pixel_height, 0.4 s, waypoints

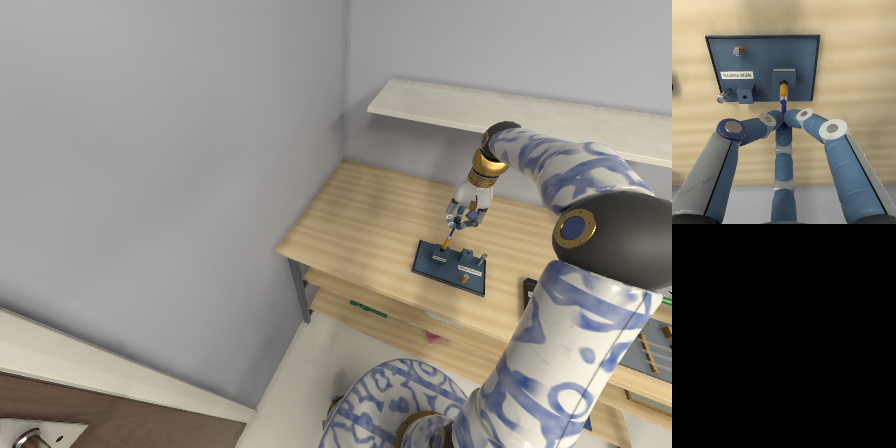R 341 509 459, 0 100 -1, -59 0 81, 1, tips 0 -9 147, 8 4 147, -8 4 147. Base. Camera 695, 0 74 67, 100 0 0

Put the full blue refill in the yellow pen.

R452230153500500500499t500505498i490495495m510496495 B500500500
